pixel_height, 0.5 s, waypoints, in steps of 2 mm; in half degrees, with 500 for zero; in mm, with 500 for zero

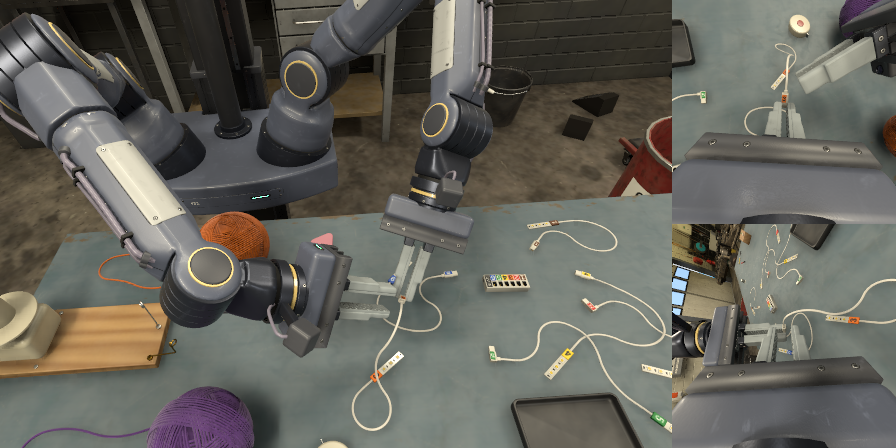R 39 438 272, 84 50 21, -30 75 -59, 19. L 73 464 304, -30 75 -59, -94 -14 30, 7. Camera 1395, -3 73 68, 100 4 0

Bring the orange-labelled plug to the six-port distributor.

R398301471500500500500 L402289465500500500493
